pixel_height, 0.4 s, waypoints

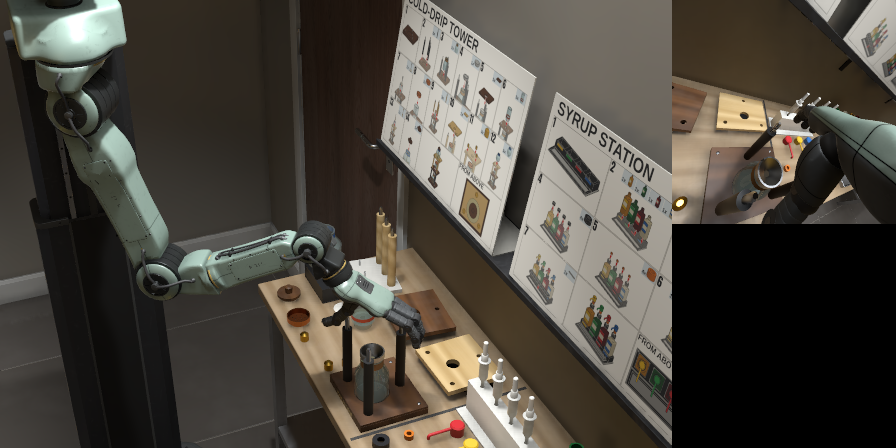R 64 1337 1665, 0 100 0, 97 0 -25, 115, tips 19 -44 126, 27 155 126, 5 156 127, -16 156 123. Base. Camera 1520, -1 54 84, 100 1 0

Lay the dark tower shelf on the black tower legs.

R375322185500497500500t500508508i500492508m500492508r500491508 B500500500
